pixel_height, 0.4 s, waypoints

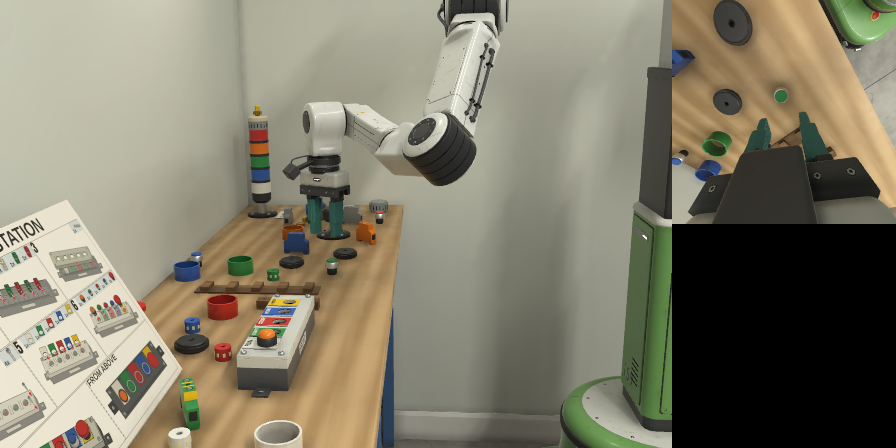R -30 356 1442, 0 100 -1, 81 -1 -59, 42. Base. Camera 459, -1 23 97, 100 3 0

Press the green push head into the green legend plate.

R330235085500500500500 B500500500
